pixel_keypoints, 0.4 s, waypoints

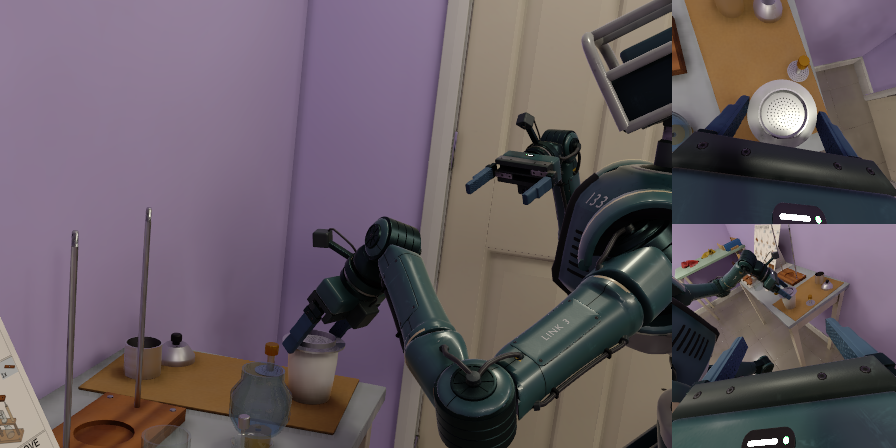R 293 -58 1552, -67 45 -59, -72 -18 67, 110. L -31 168 1284, -52 68 52, 65 -8 75, 92. Base. Camera 515, 10 -98 -19

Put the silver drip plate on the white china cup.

R696410500 L521587500506655505448677494 B500500500
